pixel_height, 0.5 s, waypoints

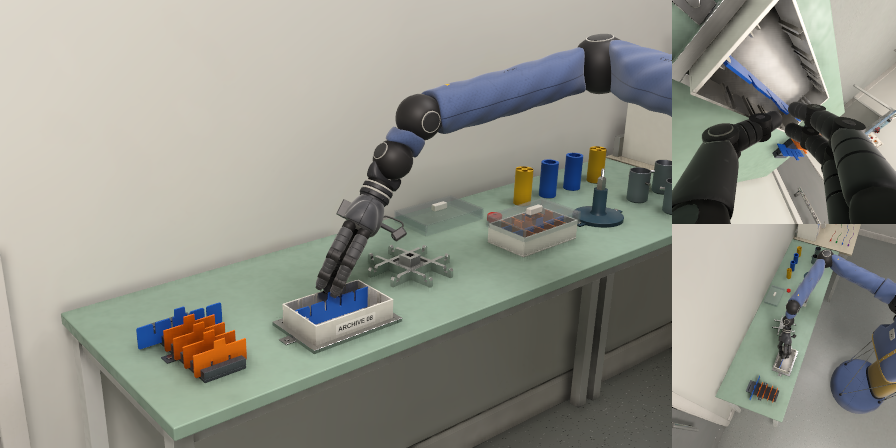R -13 720 1499, -45 77 -46, 0 -51 -86, 5, tips 0 -14 176, 15 15 178, -15 12 177. Base. Camera 794, 0 37 93, 100 1 0

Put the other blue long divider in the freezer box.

R314256130500500500505t500497500i500501500m500503501
